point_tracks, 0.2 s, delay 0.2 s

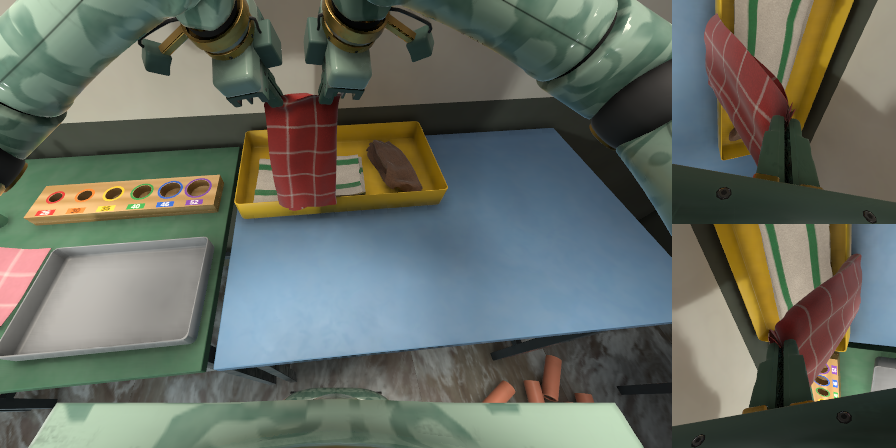R -15 -204 408, -25 12 96, 9 99 -11, 3. L -96 -198 404, 18 8 98, -8 -99 10, 3. Base. Camera 1322, 0 -57 -82
0: (348.1, 27.3, 0.292)
1: (324.6, 85.5, 0.409)
2: (325.8, 99.0, 0.406)
10: (227.8, 33.4, 0.287)
11: (272.8, 88.3, 0.405)
12: (273.6, 102.0, 0.403)
base: (0.000, 0.000, 0.000)

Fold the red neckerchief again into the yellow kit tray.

0: (342.8, 46.7, 0.355)
1: (323.4, 85.7, 0.471)
2: (324.3, 96.8, 0.471)
10: (243.4, 52.6, 0.351)
11: (277.3, 88.5, 0.469)
12: (278.2, 99.7, 0.469)
